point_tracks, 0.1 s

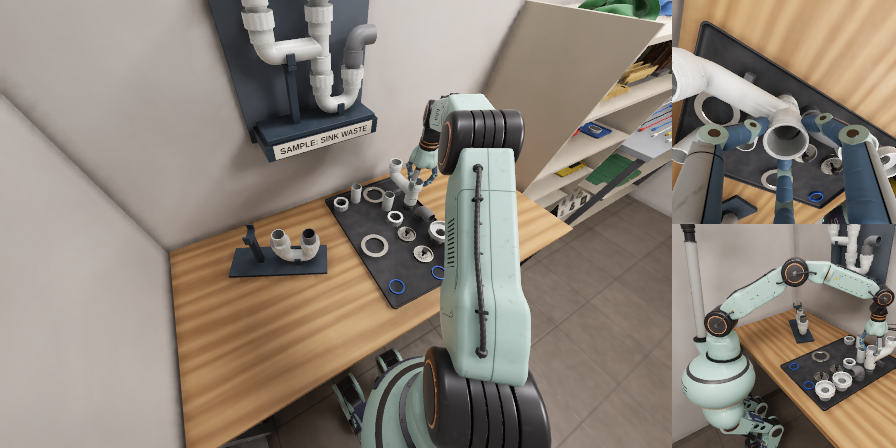R 293 -152 864, 0 64 77, 44 69 -57, 41, tips 0 -27 146, 26 15 146, -25 15 145. Base. Camera 708, 0 -63 -78
0: (424.4, 153.4, 0.771)
1: (409.7, 176.8, 0.881)
2: (420.2, 186.7, 0.846)
3: (0.000, -0.027, 0.146)
4: (0.026, 0.015, 0.146)
5: (-0.025, 0.015, 0.145)
base: (0.000, 0.000, 0.000)

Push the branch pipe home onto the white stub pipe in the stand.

0: (426.3, 145.6, 0.745)
1: (412.1, 171.8, 0.851)
2: (420.4, 179.4, 0.825)
3: (0.000, 0.006, 0.127)
4: (-0.014, -0.009, 0.117)
5: (0.014, -0.008, 0.117)
